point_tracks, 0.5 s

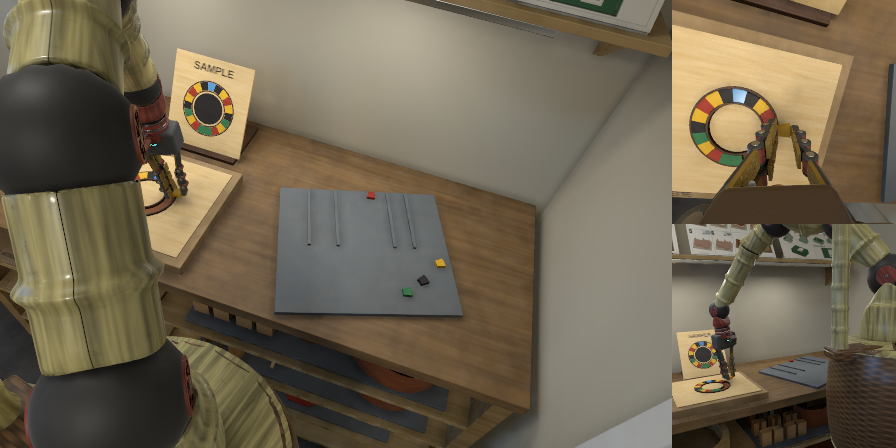R -379 -88 1081, -1 65 76, 100 6 -4, 21. Base. Camera 1768, 11 -63 -76
0: (160.6, 146.8, 0.989)
1: (166.5, 185.5, 1.081)
2: (183.5, 186.5, 1.080)
base: (0.000, 0.000, 0.000)

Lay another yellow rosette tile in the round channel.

0: (151.1, 146.1, 0.992)
1: (158.3, 184.7, 1.084)
2: (173.4, 185.7, 1.083)
